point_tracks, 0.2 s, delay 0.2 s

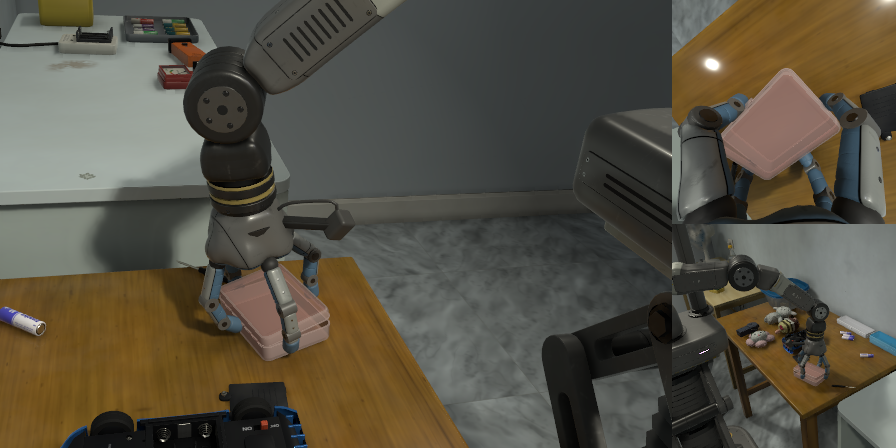R -74 86 723, 7 85 52, -84 34 -43, 71, tips 0 -56 122, 56 0 124, 0 28 121, -56 0 124. Camera 420, 8 -90 -44
0: (244.2, 205.8, 0.660)
1: (300.1, 292.5, 0.742)
2: (219.4, 327.8, 0.703)
3: (0.000, -0.056, 0.122)
4: (0.056, 0.000, 0.124)
5: (0.000, 0.028, 0.121)
6: (-0.056, 0.000, 0.124)

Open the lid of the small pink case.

0: (244.8, 206.8, 0.660)
1: (295.4, 295.3, 0.739)
2: (227.8, 325.6, 0.707)
3: (0.000, -0.018, 0.115)
4: (0.009, 0.000, 0.114)
5: (0.000, -0.011, 0.098)
6: (-0.008, 0.000, 0.113)
